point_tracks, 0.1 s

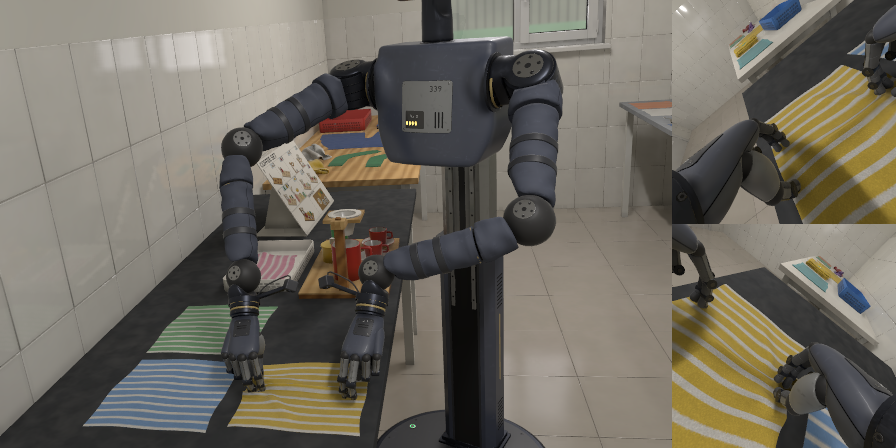R -157 323 1297, 17 95 27, -9 29 -95, 4, tips 15 37 124, 24 56 125, 6 56 125, -10 40 62, -22 40 56. L 35 313 1254, -1 95 32, 29 -31 91, 50, tips 15 -14 124, 24 -79 125, 6 -80 125, -10 -40 66, -21 -39 59. Base. Camera 706, -8 -95 -31
0: (245.5, 328.8, 1.265)
1: (258.8, 379.2, 1.309)
2: (256.3, 385.4, 1.286)
3: (0.015, 0.037, 0.124)
4: (0.024, 0.056, 0.125)
5: (0.006, 0.056, 0.125)
6: (-0.010, 0.040, 0.062)
7: (-0.022, 0.040, 0.056)
10: (354.0, 327.7, 1.215)
11: (357.6, 373.0, 1.285)
12: (348.0, 392.2, 1.222)
13: (0.015, -0.014, 0.124)
14: (0.024, -0.079, 0.125)
15: (0.006, -0.080, 0.125)
16: (-0.010, -0.040, 0.066)
17: (-0.021, -0.039, 0.059)
base: (0.000, 0.000, 0.000)

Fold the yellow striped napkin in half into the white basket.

0: (245.5, 329.2, 1.265)
1: (258.7, 380.0, 1.307)
2: (256.6, 385.2, 1.288)
3: (0.016, 0.053, 0.118)
4: (0.022, 0.048, 0.122)
5: (0.006, 0.049, 0.122)
6: (-0.010, 0.041, 0.062)
7: (-0.021, 0.039, 0.056)
10: (353.9, 327.8, 1.215)
11: (357.6, 373.1, 1.285)
12: (348.0, 392.2, 1.222)
14: (0.024, -0.080, 0.125)
